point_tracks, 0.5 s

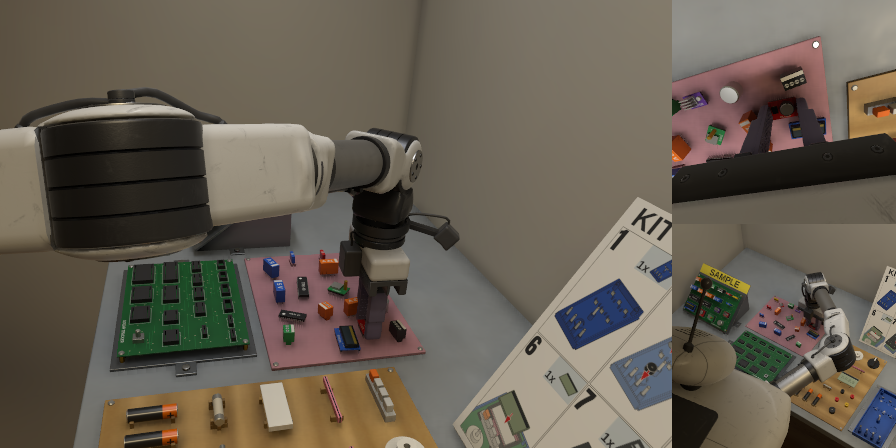R 43 128 746, -8 91 42, 22 42 -88, 31. Camera 1293, 7 -91 -41
0: (377.7, 238.6, 0.697)
1: (362.9, 309.1, 0.769)
2: (373.1, 331.0, 0.724)

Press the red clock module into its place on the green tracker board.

0: (379.9, 213.2, 0.682)
1: (367.6, 293.5, 0.741)
2: (371.8, 301.9, 0.723)
